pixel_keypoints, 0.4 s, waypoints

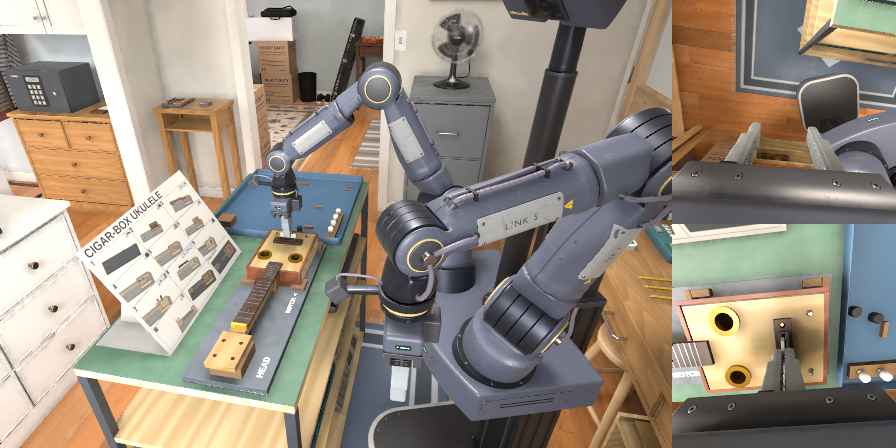R -138 22 1243, 2 86 51, 20 -50 84, 3. L 88 206 609, 1 86 52, 16 -51 84, 58. Base. Camera 1606, -2 -86 -51

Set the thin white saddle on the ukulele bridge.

R448457504450514506451510501 L568621501563687500561754500 B500500500
